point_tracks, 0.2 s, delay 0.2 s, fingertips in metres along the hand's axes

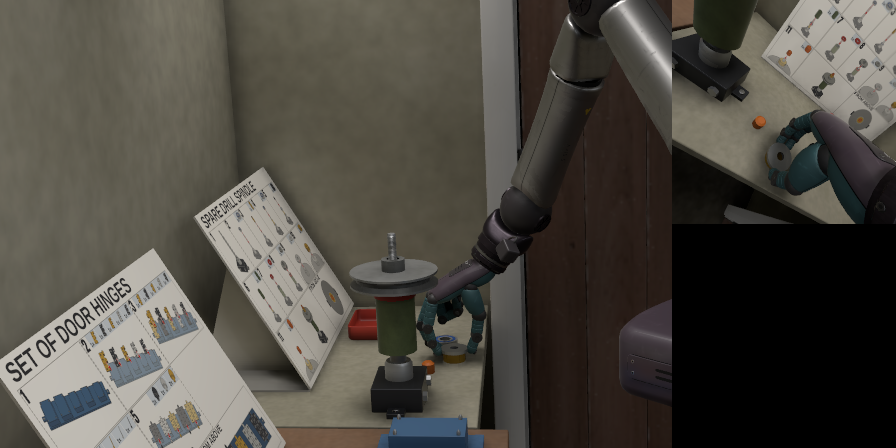R 181 186 1610, 6 98 21, -99 3 16, 36, tips 15 21 124, 24 72 126, 6 72 126, -10 43 56, -22 42 51. Base. Camera 559, -7 -98 -21
0: (450.0, 268.5, 1.585)
1: (471.4, 344.0, 1.606)
2: (434.9, 344.3, 1.615)
3 thumb: (0.015, 0.021, 0.124)
4 index: (0.024, 0.072, 0.126)
5 middle: (0.006, 0.072, 0.126)
6 ring: (-0.010, 0.043, 0.056)
7 little: (-0.022, 0.042, 0.051)
base: (0.000, 0.000, 0.000)

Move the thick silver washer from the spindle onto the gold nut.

0: (447.7, 247.7, 1.575)
1: (475.0, 323.9, 1.595)
2: (426.8, 324.5, 1.606)
3 thumb: (0.015, 0.012, 0.124)
4 index: (0.024, 0.082, 0.126)
5 middle: (0.006, 0.081, 0.126)
6 ring: (-0.010, 0.041, 0.060)
7 little: (-0.022, 0.040, 0.054)
